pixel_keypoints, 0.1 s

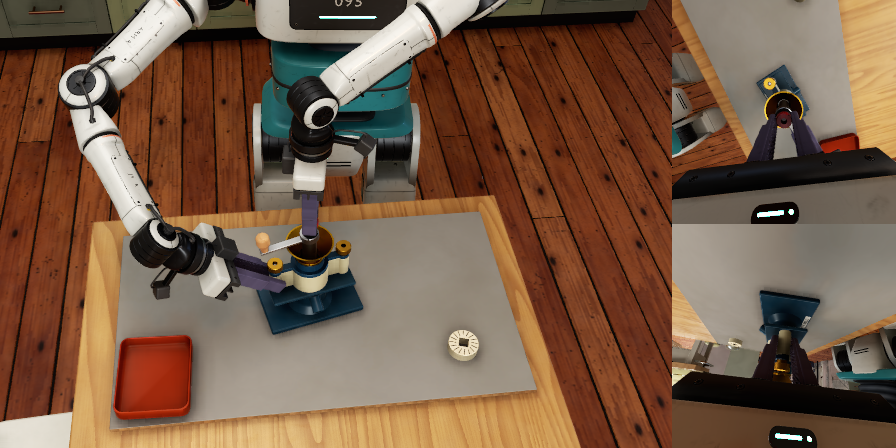R -111 99 1439, 68 26 68, -34 -72 61, 22. L -44 -6 1353, -4 66 75, -5 75 -66, 26. Base. Camera 1254, 3 -66 -75

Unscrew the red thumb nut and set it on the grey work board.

R387557500439586505436573495 L474417499474498506472486493 B500500500
